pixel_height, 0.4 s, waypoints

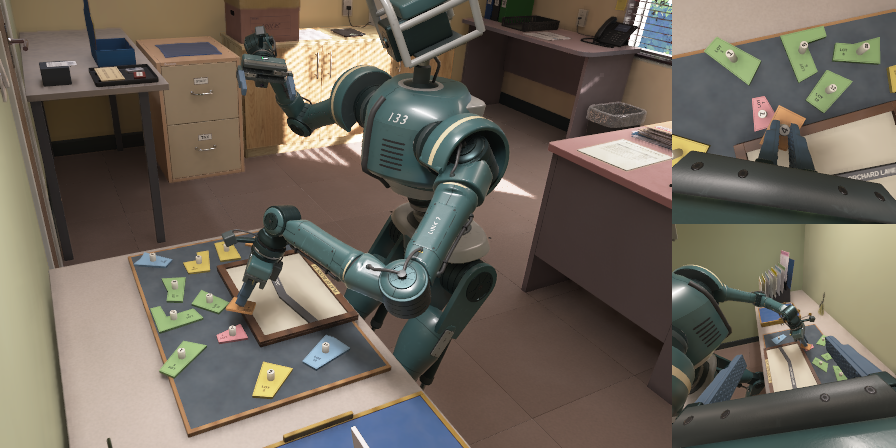R -149 405 1401, 22 35 -91, -95 -15 -28, 110. L -173 750 1028, -42 91 -3, 1 3 100, 13. Base. Camera 838, 2 48 88, 100 -4 0

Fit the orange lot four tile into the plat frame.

R268091434 L253278088499550500493 B500500500
